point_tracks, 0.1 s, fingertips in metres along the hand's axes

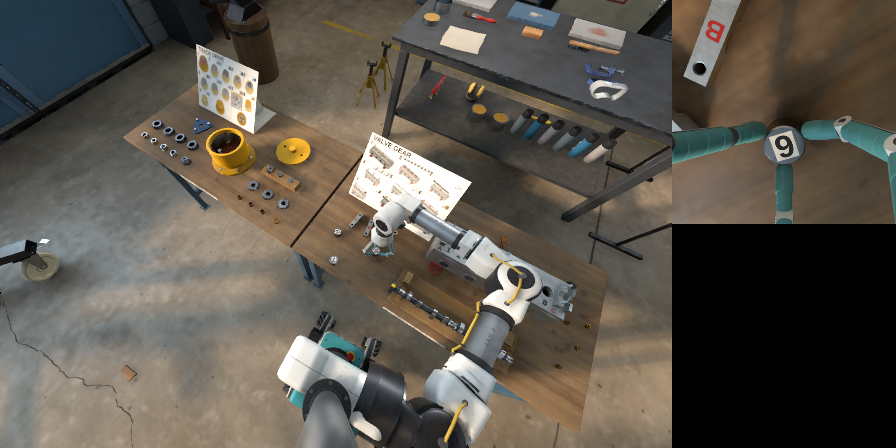R 167 111 1046, 1 44 90, -6 90 -44, 34, tips 0 -24 199, 20 12 200, -20 12 199. Base. Camera 1014, 0 -44 -90
0: (379.6, 238.5, 0.939)
1: (375.1, 243.6, 1.058)
2: (375.2, 255.9, 1.034)
3 thumb: (0.000, -0.024, 0.199)
4 index: (0.020, 0.012, 0.200)
5 middle: (-0.020, 0.012, 0.199)
base: (0.000, 0.000, 0.000)

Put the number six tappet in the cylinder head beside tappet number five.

0: (379.6, 238.5, 0.939)
1: (375.1, 245.8, 1.054)
2: (375.2, 253.6, 1.039)
3 thumb: (0.000, -0.006, 0.194)
4 index: (-0.003, -0.002, 0.191)
5 middle: (0.002, -0.001, 0.191)
